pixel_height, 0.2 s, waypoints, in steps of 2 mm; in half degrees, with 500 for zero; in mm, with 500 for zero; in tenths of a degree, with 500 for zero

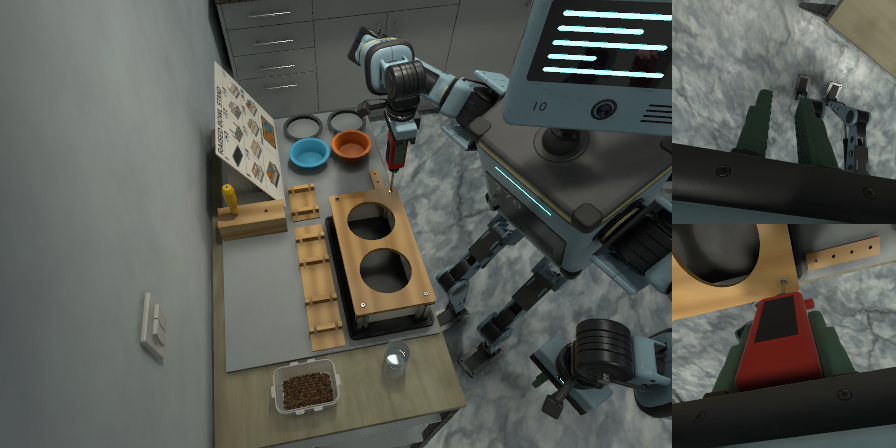R 136 743 760, 1 100 1, -18 -1 98, 42. L 371 806 206, 0 100 0, -52 0 85, 22. Base. Camera 1858, -1 81 59, 100 2 0

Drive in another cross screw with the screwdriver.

R394151557499500500490 L545389526 B500500500
